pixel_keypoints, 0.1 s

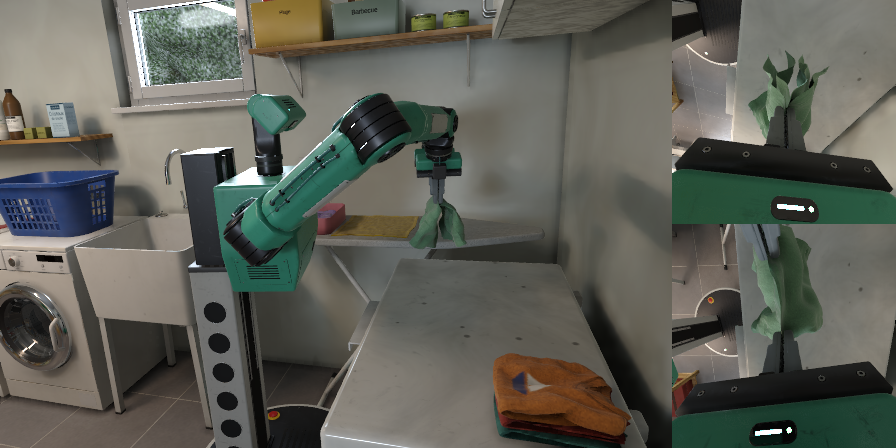R 271 -69 1221, 10 85 52, 99 -3 -14, 2. L 285 -96 1327, 2 100 1, 99 -2 -14, 2. Base. Camera 551, -6 -96 -26

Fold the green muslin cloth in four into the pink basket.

R601398500594460501605460500 L596387500599449501594449500 B500500545
